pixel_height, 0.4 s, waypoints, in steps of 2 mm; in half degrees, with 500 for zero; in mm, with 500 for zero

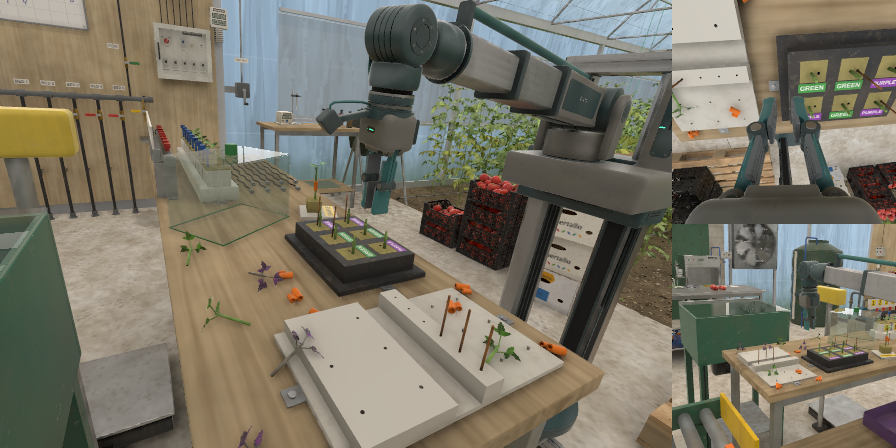R 72 151 515, -3 100 7, -46 -7 88, 16. Camera 1174, 2 35 94, 100 -7 0

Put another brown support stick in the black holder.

R443257498493499496501
